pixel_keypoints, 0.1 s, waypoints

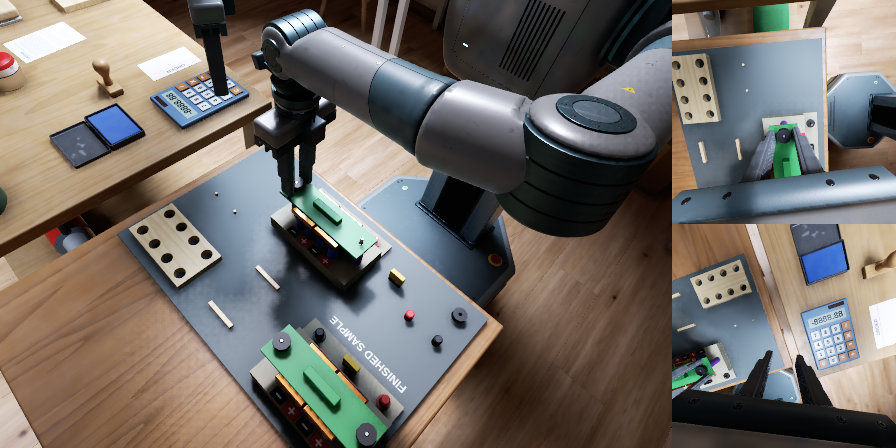R -213 -262 730, -8 57 82, -31 -79 53, 42. L -69 -74 713, -8 57 82, 66 -58 47, 33. Camera 662, 8 -57 -82

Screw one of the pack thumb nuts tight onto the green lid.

R370187499385301500380269500 L460359500464420504456453496
